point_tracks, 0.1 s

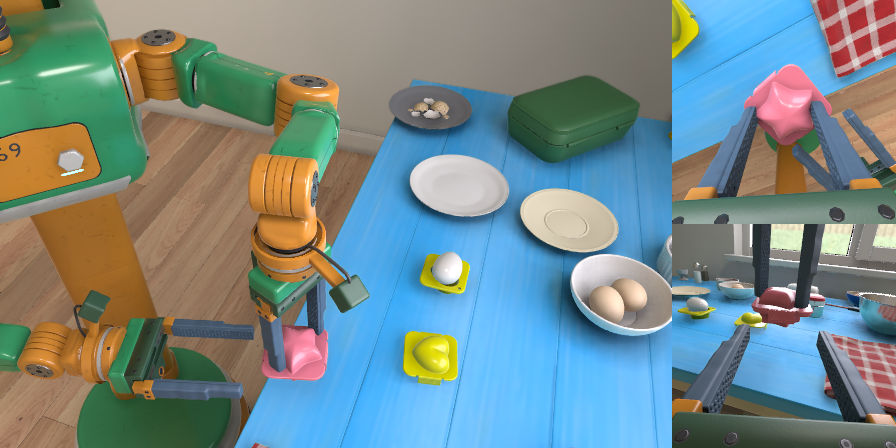R -116 159 662, 100 4 -5, -6 68 -73, 68. L -44 134 641, 0 73 68, -64 53 -56, 54. Camera 656, 0 -73 -68
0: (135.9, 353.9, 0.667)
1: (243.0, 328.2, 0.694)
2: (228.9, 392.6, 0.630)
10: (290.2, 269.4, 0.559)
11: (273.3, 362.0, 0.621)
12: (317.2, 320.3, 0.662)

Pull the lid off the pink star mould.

0: (141.1, 353.6, 0.667)
1: (248.0, 328.0, 0.694)
2: (234.5, 392.7, 0.630)
10: (290.2, 269.2, 0.559)
11: (276.5, 358.8, 0.624)
12: (314.4, 322.9, 0.659)
